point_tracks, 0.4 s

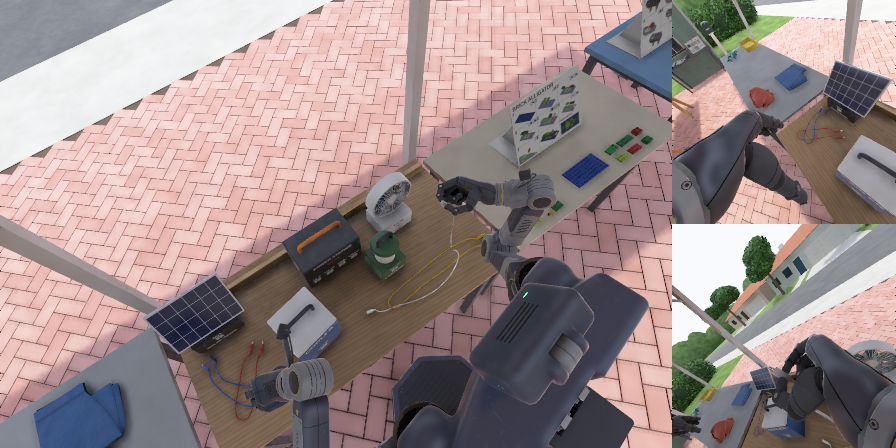R 271 -45 946, -81 59 3, -51 -73 46, 2, tips 19 34 106, 19 56 108, 6 46 62, -11 43 56, -22 42 51. L -143 368 885, 8 24 97, 93 -37 2, 96, tips 15 12 123, 21 -106 124, 4 -106 125, -13 -107 122, -28 -104 102. Base. Camera 1426, -13 -48 -87
0: (478.3, 178.1, 0.942)
1: (442.7, 208.5, 0.941)
2: (437.4, 202.6, 0.951)
3: (0.019, 0.034, 0.106)
4: (0.019, 0.056, 0.108)
5: (0.006, 0.046, 0.062)
6: (-0.011, 0.043, 0.056)
7: (-0.022, 0.042, 0.051)
10: (262.5, 384.7, 0.769)
11: (298.2, 366.4, 0.887)
12: (253.5, 384.8, 0.884)
13: (0.015, 0.012, 0.123)
14: (0.021, -0.106, 0.124)
15: (0.004, -0.106, 0.125)
16: (-0.013, -0.107, 0.122)
17: (-0.028, -0.104, 0.102)
base: (0.000, 0.000, 0.000)

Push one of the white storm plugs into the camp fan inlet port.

0: (480.8, 169.2, 0.908)
1: (444.2, 200.3, 0.902)
2: (438.9, 194.6, 0.910)
3: (0.020, 0.041, 0.104)
4: (0.020, 0.050, 0.104)
6: (-0.011, 0.044, 0.055)
7: (-0.021, 0.041, 0.051)
10: (262.4, 384.8, 0.769)
11: (298.1, 366.5, 0.886)
12: (253.4, 385.0, 0.884)
